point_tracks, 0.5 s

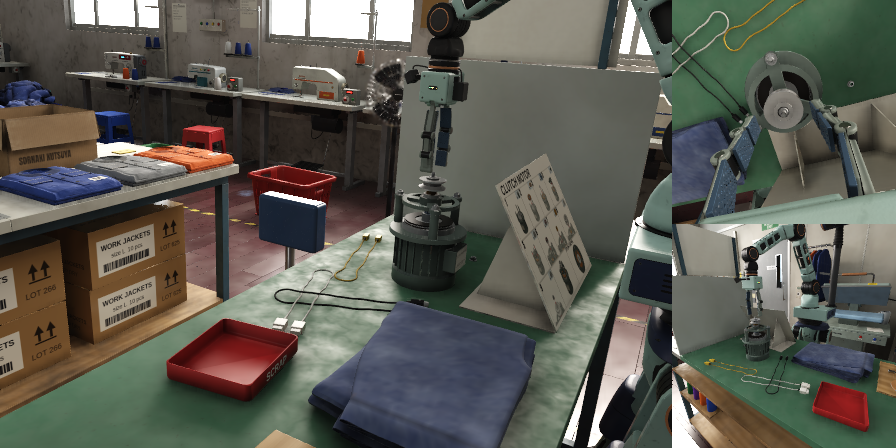R 210 -137 1257, -5 95 31, 52 -24 82, 71. Base. Camera 520, 5 -95 -31
0: (439.4, 101.5, 1.220)
1: (425.3, 161.9, 1.220)
2: (441.5, 155.5, 1.294)
base: (0.000, 0.000, 0.000)

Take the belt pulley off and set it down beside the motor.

0: (438.1, 118.0, 1.230)
1: (424.0, 177.9, 1.230)
2: (440.2, 170.6, 1.304)
